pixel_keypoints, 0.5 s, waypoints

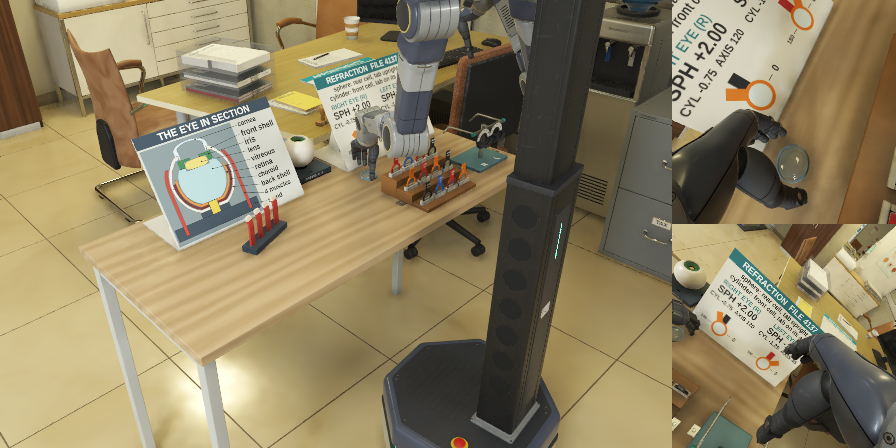R 345 -508 1848, 2 85 52, -76 -32 57, 96, tips 15 -12 123, 21 106 124, 4 106 125, -13 107 122, -28 104 102. L 104 -167 1911, 3 85 52, 7 52 -85, 80, tips 15 -1 124, 21 -94 127, 4 -99 126, -12 -100 122, -28 -100 105. Base. Camera 891, -2 -85 -52

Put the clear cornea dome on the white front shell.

R618179500 L533369503535432506531412500t500495500i500504499m500509500r500512500l500509504 B500499500
